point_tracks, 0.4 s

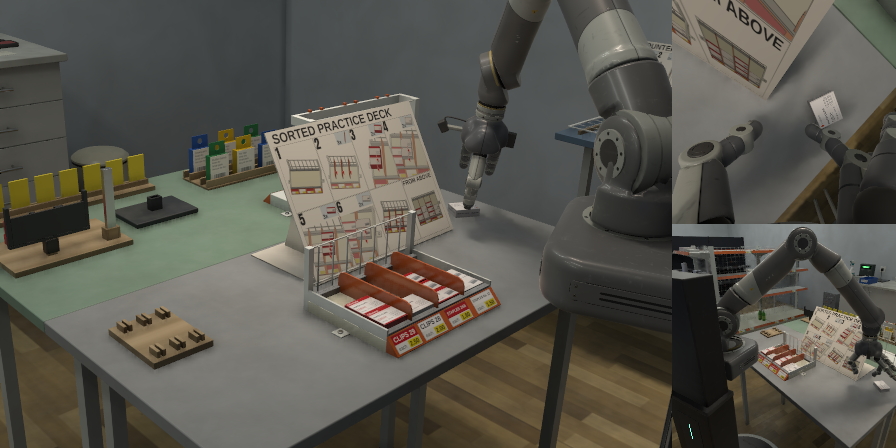R 298 -71 1793, -14 88 45, 23 -41 88, 57, tips 0 -41 175, 30 125 157, 0 39 178, -30 123 159. Base. Camera 680, 3 -93 -37
0: (482.3, 140.2, 1.739)
1: (468.6, 197.5, 1.759)
2: (471.6, 184.2, 1.827)
3: (0.000, -0.041, 0.175)
4: (0.030, 0.125, 0.157)
5: (0.000, 0.039, 0.178)
6: (-0.030, 0.123, 0.159)
base: (0.000, 0.000, 0.000)

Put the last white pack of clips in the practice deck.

0: (480.7, 131.8, 1.825)
1: (472.4, 187.5, 1.834)
2: (460.5, 175.5, 1.903)
6: (-0.030, 0.125, 0.157)
